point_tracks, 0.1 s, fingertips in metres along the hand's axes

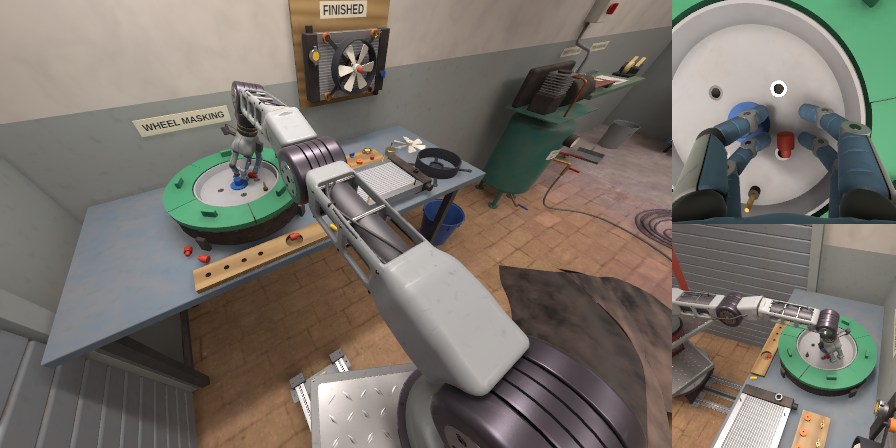R -320 -186 798, -30 66 69, 30 -62 73, 33, tips 18 -25 147, 18 24 146, -18 25 146, -18 -24 146. Base. Camera 551, 0 -69 -72
0: (246.3, 140.0, 0.716)
1: (240.7, 174.3, 0.779)
2: (249.5, 167.5, 0.818)
3 thumb: (0.018, -0.025, 0.147)
4 index: (0.018, 0.024, 0.146)
5 middle: (-0.018, 0.025, 0.146)
6 ring: (-0.018, -0.024, 0.146)
base: (0.000, 0.000, 0.000)

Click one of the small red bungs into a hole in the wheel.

0: (246.3, 140.0, 0.716)
1: (240.7, 174.3, 0.779)
2: (249.6, 167.4, 0.818)
4 index: (0.018, 0.025, 0.147)
5 middle: (-0.018, 0.023, 0.147)
6 ring: (-0.018, -0.020, 0.147)
